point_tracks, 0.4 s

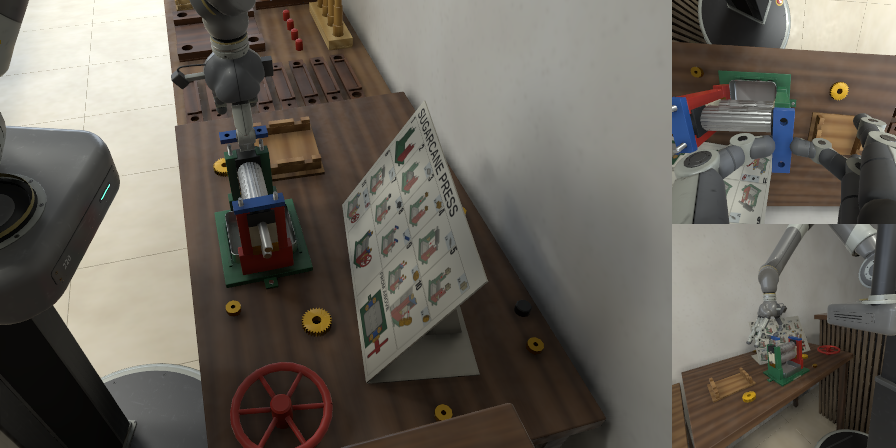R -172 -167 1018, -1 66 75, -25 -72 64, 17, tips 0 -23 157, 30 99 175, 0 17 160, -30 105 172. Base. Camera 845, 0 -69 -73
0: (234.4, 78.1, 0.929)
1: (244.3, 139.8, 1.006)
2: (241.4, 127.6, 1.030)
3: (0.000, -0.023, 0.157)
4: (0.030, 0.099, 0.175)
5: (0.000, 0.017, 0.160)
6: (-0.030, 0.105, 0.172)
base: (0.000, 0.000, 0.000)

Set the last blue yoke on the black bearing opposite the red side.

0: (234.9, 80.2, 0.930)
1: (244.2, 139.2, 1.012)
2: (242.4, 131.8, 1.026)
3: (0.000, -0.007, 0.148)
4: (0.030, 0.098, 0.175)
5: (0.000, -0.009, 0.143)
6: (-0.030, 0.109, 0.169)
